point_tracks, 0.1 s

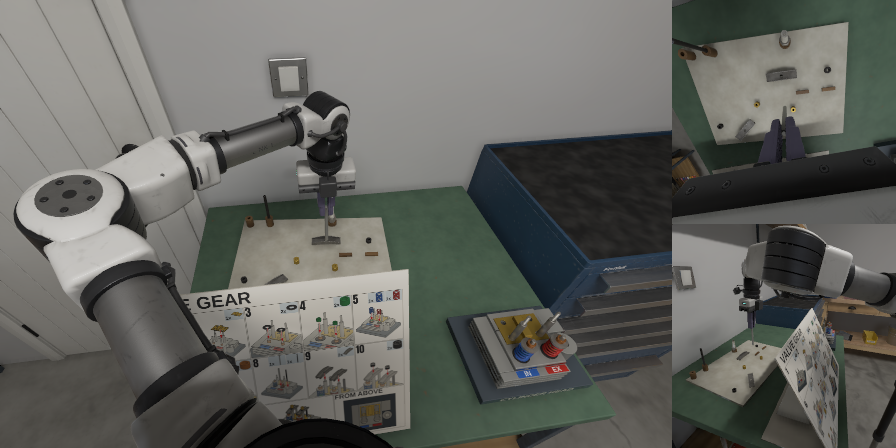R -22 -33 706, -2 66 75, 99 -9 10, 7. Base. Camera 658, 0 -71 -70
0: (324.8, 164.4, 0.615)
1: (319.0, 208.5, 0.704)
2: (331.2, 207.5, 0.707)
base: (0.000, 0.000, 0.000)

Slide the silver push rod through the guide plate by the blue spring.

0: (349.6, 172.1, 0.594)
1: (340.8, 216.7, 0.683)
2: (352.9, 215.6, 0.686)
